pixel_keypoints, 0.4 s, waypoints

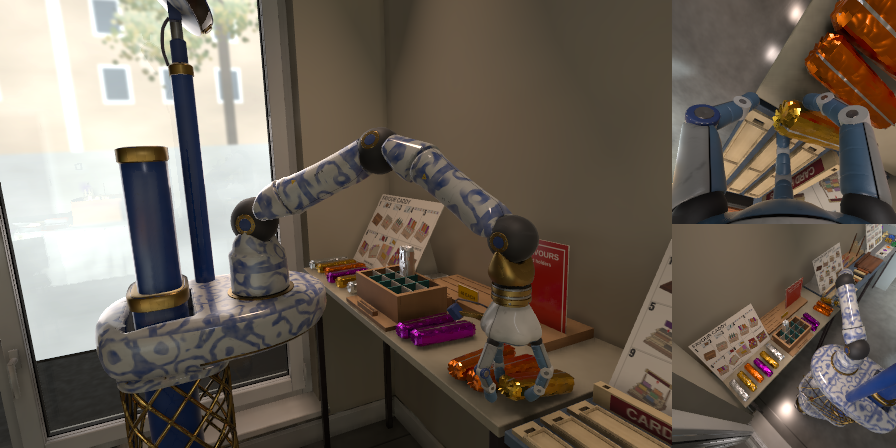R 289 270 671, 5 98 17, 89 -13 44, 54, tips 0 -40 147, 30 16 148, -28 15 148. Base. Camera 449, -5 -98 -18

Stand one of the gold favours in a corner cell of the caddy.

R668516488654628493678616484t500500500i494499499m505499499 B500500500
